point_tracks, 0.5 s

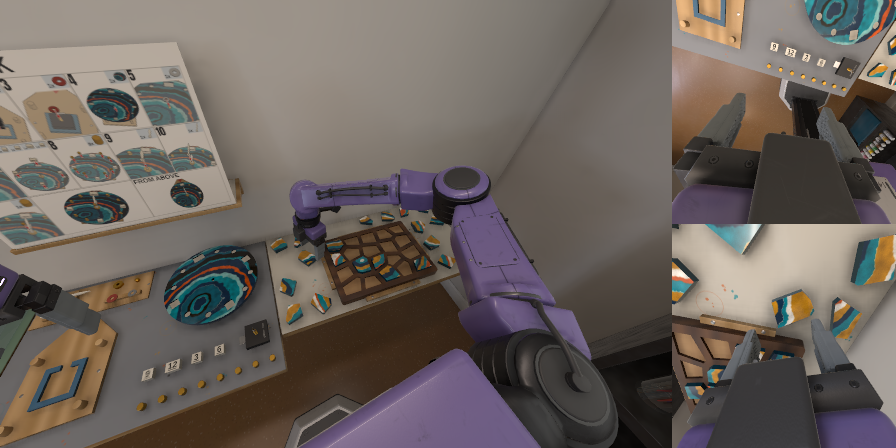R -76 76 708, 0 70 72, -68 -53 51, 67. L -388 151 293, 0 69 72, 90 -31 30, 94. Base. Camera 629, 0 -69 -72
0: (307.7, 220.1, 0.622)
1: (319.8, 255.2, 0.686)
2: (302.5, 239.2, 0.730)
10: (-86.5, 297.3, 0.206)
11: (91.9, 319.3, 0.310)
12: (-21.4, 359.9, 0.276)
base: (0.000, 0.000, 0.000)

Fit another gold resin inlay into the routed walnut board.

0: (300.4, 219.4, 0.624)
1: (313.4, 254.0, 0.690)
2: (296.0, 238.3, 0.732)
10: (-86.2, 297.3, 0.206)
11: (92.3, 319.3, 0.310)
12: (-21.1, 359.9, 0.276)
base: (0.000, 0.000, 0.001)
